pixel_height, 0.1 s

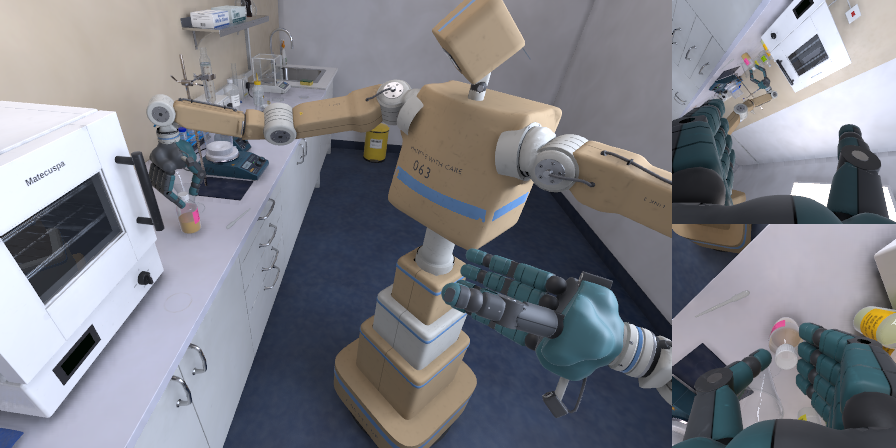R -468 584 968, 1 100 1, -69 2 -72, 37, tips 0 -32 179, 43 31 183, 14 31 183, -14 31 183, -43 31 183. L 208 358 356, -85 3 52, -45 -54 -71, 156, tips 0 97 180, 43 -93 183, 14 -93 183, -14 -93 183, -43 -93 183. Camera 726, 2 58 82, 100 -4 0

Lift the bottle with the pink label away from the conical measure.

R182192140500500500506t500496502i500502501m500502501r500502501l500502501 L467287368i500500500m500500500r500500500l500500500
